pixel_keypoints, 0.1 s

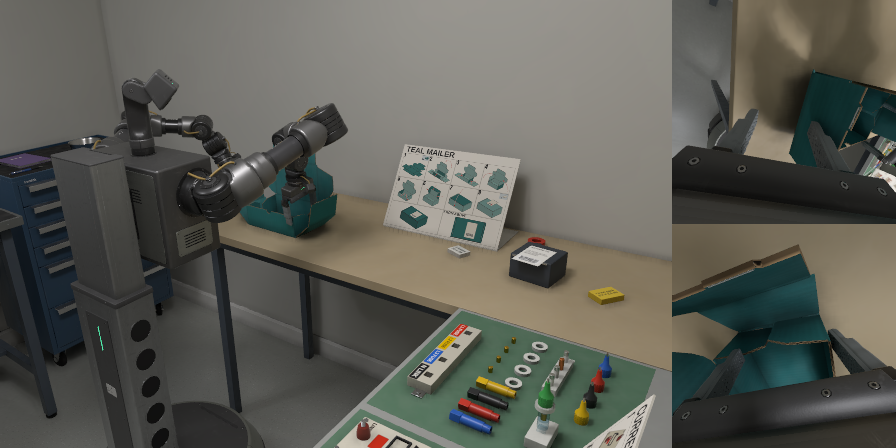R -119 -36 1974, 9 84 53, -66 45 -60, 110. L -360 -122 2187, 48 87 5, 64 -32 -70, 66. Base. Camera 1607, -3 -93 -37

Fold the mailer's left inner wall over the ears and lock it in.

R461440503478477500454498502 L394422496419450492408468495
